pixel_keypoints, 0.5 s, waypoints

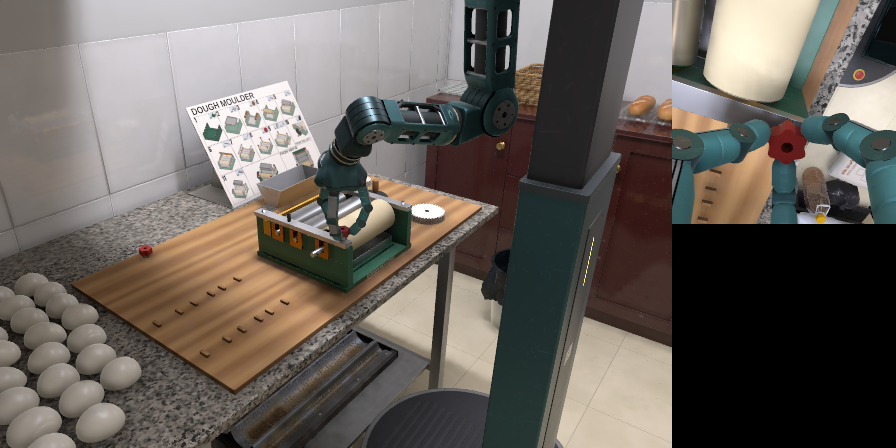R 10 9 1089, 1 90 44, 66 32 -68, 25, tips 0 -20 151, 20 12 153, -17 10 152. Base. Camera 644, -1 -90 -44

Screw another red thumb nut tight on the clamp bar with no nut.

R513423480503503485522518477t500491501i504502499m493504500 B500500500
